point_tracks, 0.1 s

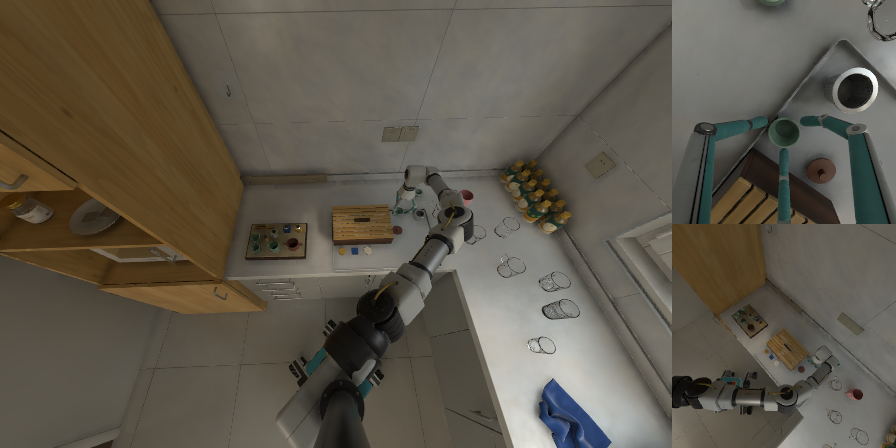R 354 -75 1250, 1 51 86, 19 84 -50, 57, tips 0 -35 200, 30 17 200, -30 17 200. Base. Head -46 59. Camera 1074, 0 -51 -86
0: (403.9, 196.4, 1.147)
1: (396.1, 204.1, 1.270)
2: (400.7, 215.3, 1.231)
3: (0.000, -0.035, 0.200)
4: (0.030, 0.017, 0.200)
5: (-0.030, 0.017, 0.200)
base: (0.000, 0.000, 0.000)
head: (-0.799, 1.026)

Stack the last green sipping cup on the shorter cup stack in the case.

0: (404.0, 196.4, 1.147)
1: (396.2, 204.2, 1.269)
2: (400.7, 215.1, 1.231)
3: (0.000, -0.033, 0.200)
4: (0.028, 0.016, 0.200)
5: (-0.027, 0.016, 0.200)
